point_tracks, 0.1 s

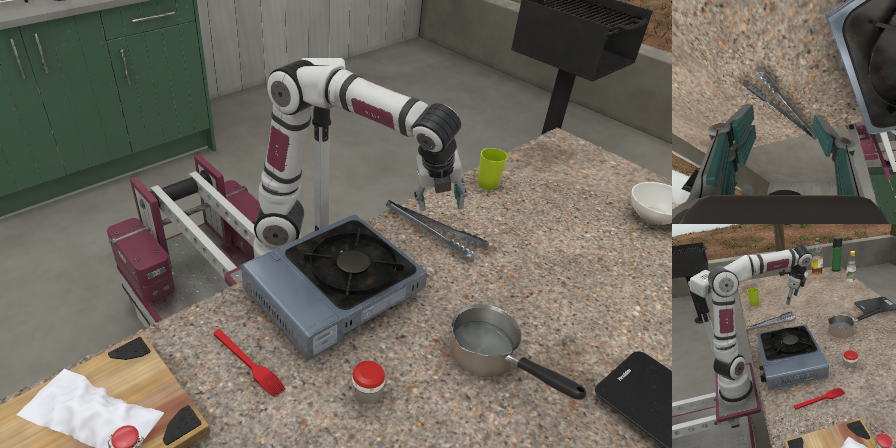R 229 -52 1281, 18 51 84, -98 19 9, 68. Camera 1719, 2 -78 -62
0: (437.8, 167.2, 1.180)
1: (459.5, 195.7, 1.277)
2: (419.4, 203.3, 1.285)

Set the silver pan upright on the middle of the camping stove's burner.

0: (449.0, 173.7, 1.174)
1: (465.9, 206.3, 1.268)
2: (430.9, 215.5, 1.267)
